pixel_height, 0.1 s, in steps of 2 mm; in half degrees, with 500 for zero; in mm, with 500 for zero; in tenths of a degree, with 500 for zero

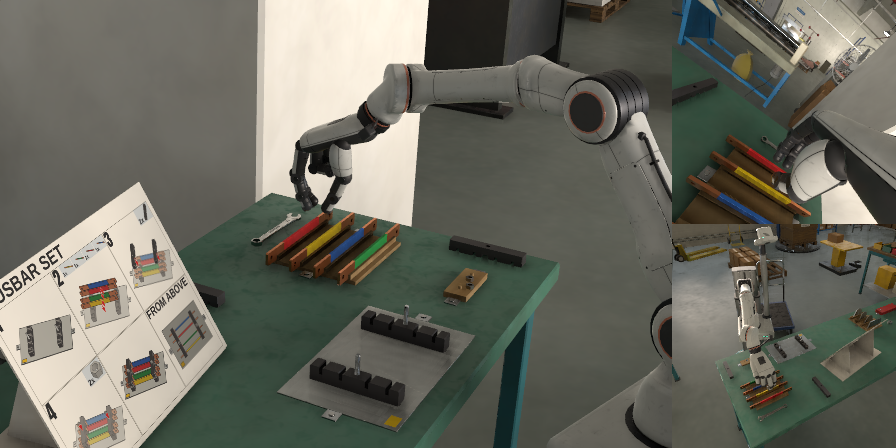R 1 810 1904, -7 100 4, -89 -8 45, 14, tips 21 49 176, 34 84 178, 9 84 178, -14 57 93, -30 55 85. Base. Camera 1772, 2 41 91, 100 -4 0

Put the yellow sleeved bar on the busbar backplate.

R320213469499500500499t500500501i500500500m500500500r500499500l500500500 B500500500
